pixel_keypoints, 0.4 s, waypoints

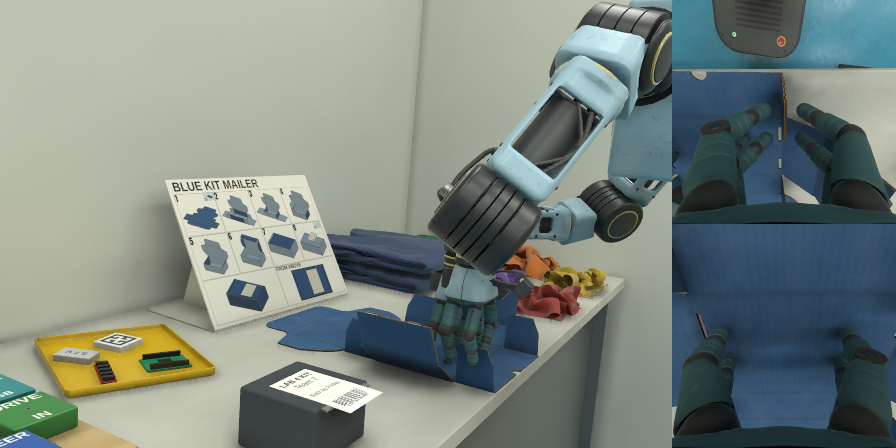R 210 215 1204, -6 99 15, -55 9 -83, 112, tips 19 -66 131, 19 66 131, -19 66 131, -19 -66 131. L 203 195 1048, -6 99 14, -55 9 -83, 25, tips 19 21 131, 19 -21 131, -19 -21 131, -19 21 131. Base. Camera 392, 6 -99 -15

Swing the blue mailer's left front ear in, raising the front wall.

R622588501629675500601700503t500500500i500500500m500499500r500500500 L636575499623694498635682502t500500500i500500500m500501499r500500500 B500500500
